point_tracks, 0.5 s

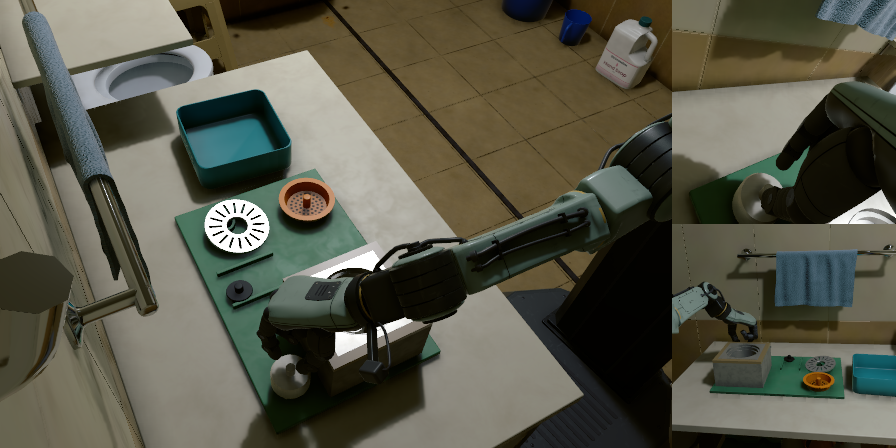R -63 182 834, -20 69 70, -89 -43 16, 11, tips 20 35 149, 20 77 150, 8 53 90, -13 48 80. Camera 856, 6 -62 -78
0: (303.5, 303.9, 0.750)
1: (298.9, 360.8, 0.831)
2: (278.9, 350.4, 0.836)
3: (0.020, 0.035, 0.149)
4: (0.020, 0.077, 0.150)
5: (0.008, 0.053, 0.090)
6: (-0.013, 0.048, 0.080)

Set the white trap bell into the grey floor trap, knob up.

0: (290.9, 329.6, 0.743)
1: (298.1, 366.3, 0.843)
2: (278.5, 356.0, 0.848)
4: (0.020, 0.078, 0.150)
